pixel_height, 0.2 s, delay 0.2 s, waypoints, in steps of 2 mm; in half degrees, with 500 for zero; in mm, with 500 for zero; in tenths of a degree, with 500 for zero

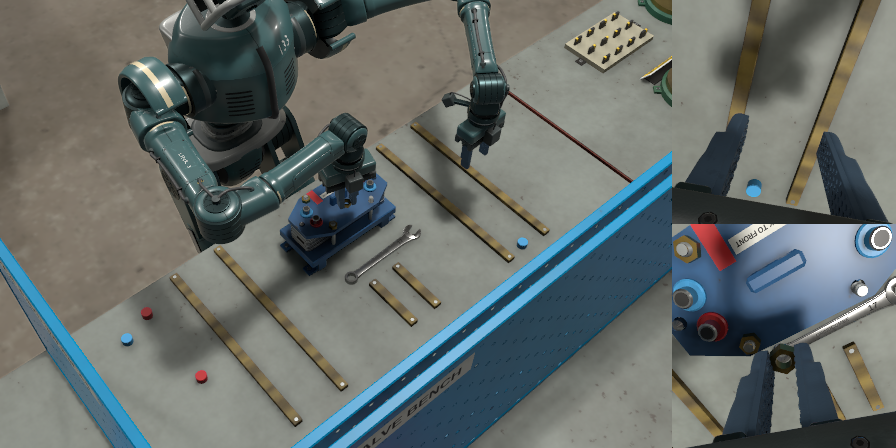R 18 1364 1104, 0 100 0, 91 0 41, 17. L 312 1391 1255, 0 100 0, 74 0 68, 52. Base. Camera 2364, 0 80 61, 100 0 0

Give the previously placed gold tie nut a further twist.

R368185496500467499484 L474156485500401500500 B500500500
